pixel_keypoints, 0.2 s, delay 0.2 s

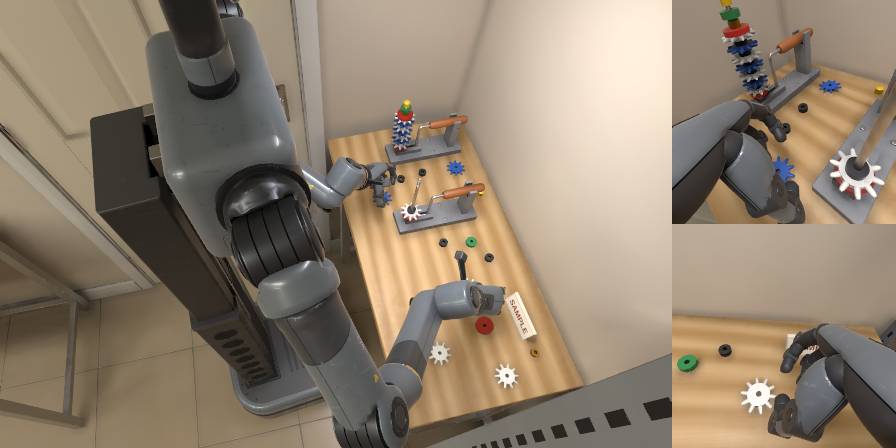R 340 162 1109, -5 4 100, 98 19 4, 14, tips 17 25 107, 26 67 109, 6 44 75, -13 40 67. L 142 -86 1249, 40 59 71, -26 81 -52, 31, tips 17 -14 110, 27 -79 112, 6 -44 74, -13 -40 66. Base. Camera 1129, -2 -49 -87

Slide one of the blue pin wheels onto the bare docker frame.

R657606500630596500646600500t500500500i500500500m500500499r500500499 L525407535539459534541434537t500502502i500498502m500500500r500500500 B500500500
